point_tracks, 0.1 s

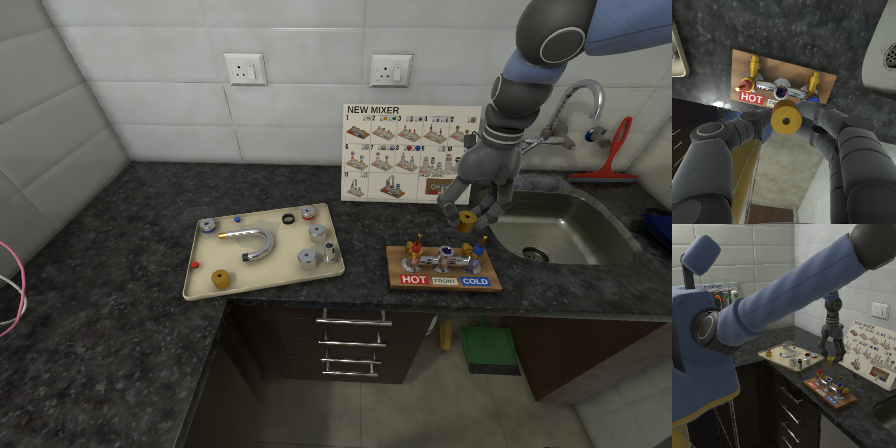R 280 -15 620, 0 72 70, 99 -9 9, 29, tips 0 -26 176, 15 26 178, -15 25 178. Base. Head -6 44. Camera 619, 0 -72 -70
0: (485.4, 168.9, 0.536)
1: (454.4, 217.1, 0.618)
2: (475.9, 215.1, 0.622)
3: (0.000, -0.026, 0.176)
4: (0.015, 0.026, 0.178)
5: (-0.015, 0.025, 0.178)
base: (0.000, 0.000, 0.000)
head: (-0.102, 0.766)

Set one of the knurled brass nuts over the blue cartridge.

0: (516.1, 168.5, 0.520)
1: (485.4, 219.2, 0.599)
2: (498.8, 215.4, 0.607)
3: (0.000, -0.008, 0.169)
4: (0.015, 0.010, 0.173)
5: (-0.015, 0.012, 0.173)
head: (-0.100, 0.766)
